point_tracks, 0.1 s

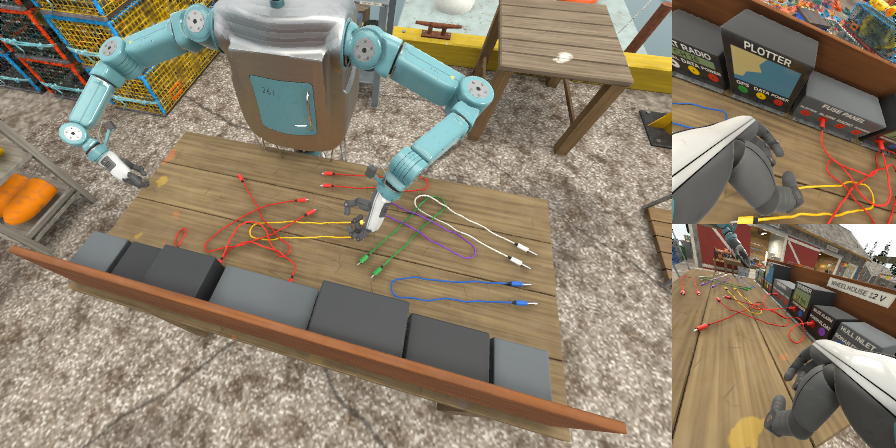R -647 -153 1031, 42 25 87, 51 73 -45, 14, tips 17 26 106, 17 68 107, 6 43 74. L 25 -9 810, -78 10 62, -18 -98 -6, 14, tips 17 -26 106, 17 -68 108, 7 -43 74. Base. Camera 1672, -3 -51 -86
0: (109.9, 163.8, 0.926)
1: (146.1, 175.4, 1.039)
2: (148.4, 182.0, 1.023)
3: (0.017, 0.026, 0.106)
4: (0.017, 0.068, 0.107)
5: (0.006, 0.043, 0.074)
10: (383.3, 214.4, 0.736)
11: (343.3, 213.6, 0.809)
12: (345.5, 226.0, 0.811)
13: (0.017, -0.026, 0.106)
14: (0.017, -0.068, 0.108)
15: (0.007, -0.043, 0.074)
base: (0.000, 0.000, 0.000)

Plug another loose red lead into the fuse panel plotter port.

0: (110.0, 163.8, 0.925)
1: (146.3, 175.4, 1.038)
2: (148.5, 182.0, 1.023)
10: (383.7, 214.6, 0.736)
11: (343.6, 213.7, 0.809)
12: (345.8, 226.2, 0.811)
base: (0.000, 0.053, 0.000)
